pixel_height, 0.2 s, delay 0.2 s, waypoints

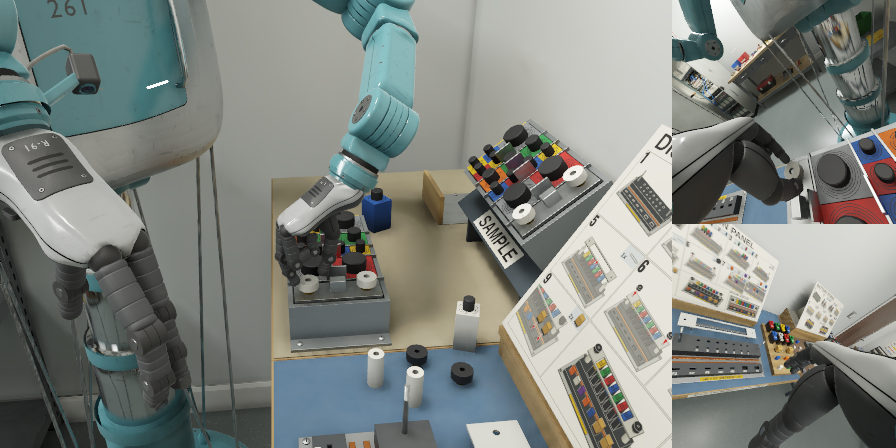R -147 239 302, 0 100 0, 77 0 -64, 96, tips 15 -12 123, 21 106 124, 4 106 125. L -41 418 663, 1 100 1, 88 -1 47, 16, tips 16 -25 124, 15 -67 126, 6 -45 63. Base. Camera 512, 0 46 89, 100 1 0

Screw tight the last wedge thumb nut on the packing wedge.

R114337272 L307271093499416501501t500501500i500498500m500503507 B500500500
